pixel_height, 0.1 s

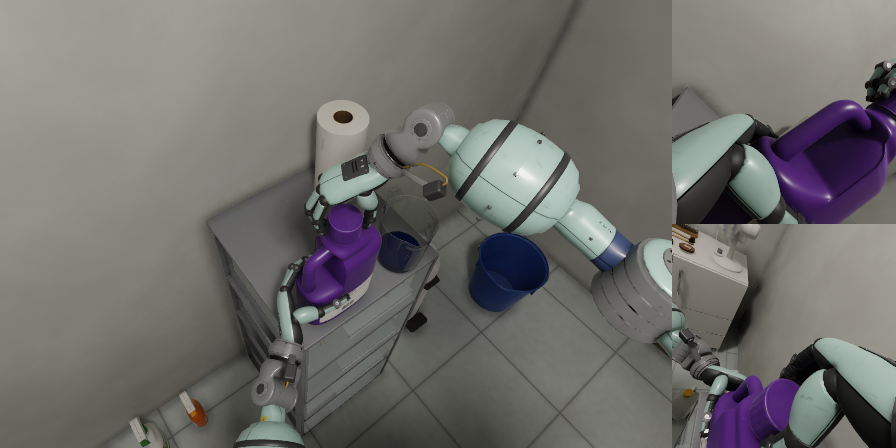R 43 569 413, 0 100 1, -100 0 -10, 53, tips 15 5 124, 24 74 126, 6 73 126, -10 41 66. L 28 734 401, 77 -10 63, 64 14 -76, 83, tips 16 3 125, 22 -96 125, 5 -94 126, -12 -92 122. Camera 838, 5 81 59, 100 -6 0

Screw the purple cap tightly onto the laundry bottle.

R339223269500500500484t502526498i499493498m500494497r500500499 L325279103500500500485t498455497i499534498m500519499r500508500
